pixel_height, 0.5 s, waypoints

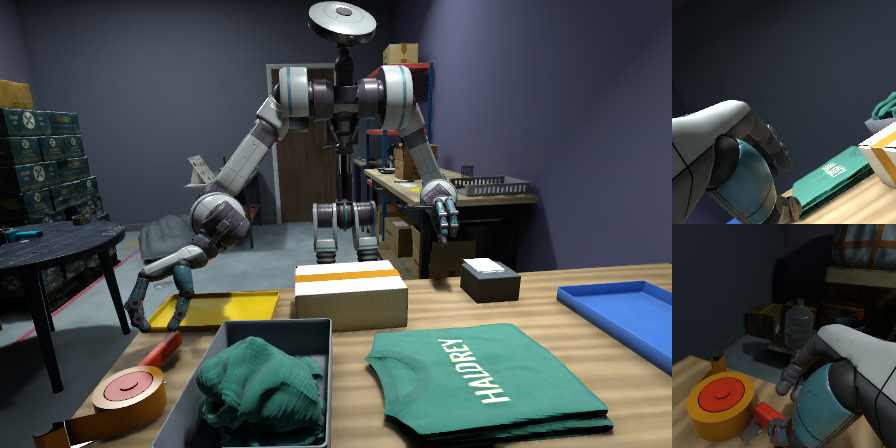R -365 371 660, 1 85 -53, -96 -14 -23, 30, tips 22 33 153, 30 83 154, 6 85 154. L 306 311 1009, -6 66 -75, 4 75 66, 34, tips 21 -30 153, 30 -85 154, 6 -85 155. Base. Camera 473, -1 26 97, 100 3 0

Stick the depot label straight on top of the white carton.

R172311116533468507499t500499500i500500500m500498500 L472241124493480499501t500501500m500500500 B500500500
